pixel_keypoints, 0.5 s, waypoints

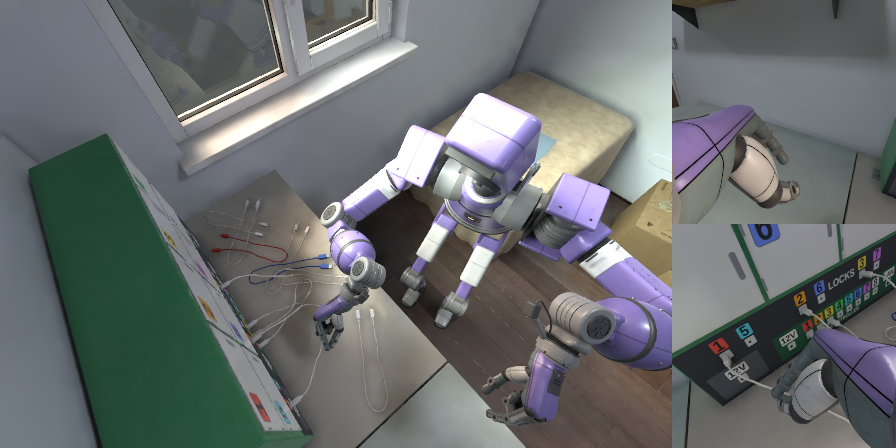R -19 319 848, 2 99 12, -98 -1 22, 0, tips 11 42 122, 21 49 125, 6 44 69, -10 41 60. L 290 332 601, -54 53 65, 11 -73 68, 13, tips 15 -27 124, 15 -67 125, 6 -44 74, -10 -40 66. Base. Camera 1006, -7 -54 -84

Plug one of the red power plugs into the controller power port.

R483612521478677520470671530t502516493i502484492m500500496r500501497 L715744500651746503655779496t500501500i500500500m500500500r500500501 B500500500
